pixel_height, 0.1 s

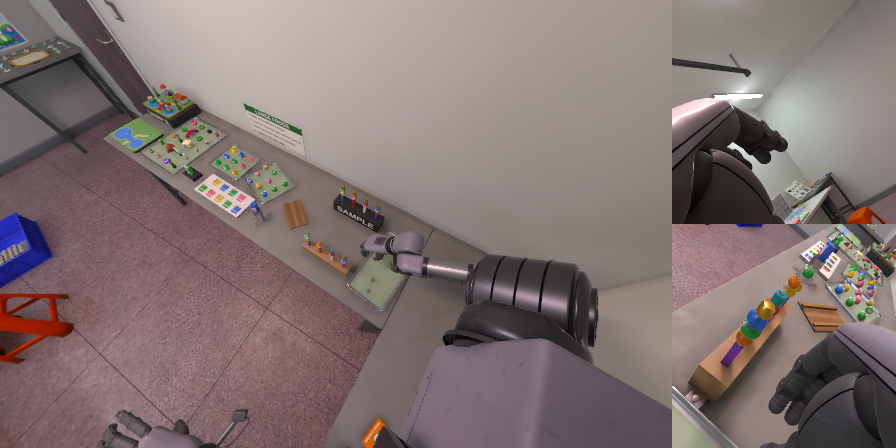R 139 843 337, 0 100 0, -88 0 48, 23, tips 15 28 125, 22 65 125, 5 65 125, -11 40 66, -27 37 59. L -378 599 -125, -77 61 20, 58 79 -19, 96, tips 15 12 123, 26 -105 124, 5 -106 125, -16 -106 122, -40 -102 103. Base. Camera 983, 0 87 50, 100 0 0

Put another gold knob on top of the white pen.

R376256124500481500499t500501500i500500500m500500500r500500500l500500500 L150423384500500500500 B500500500
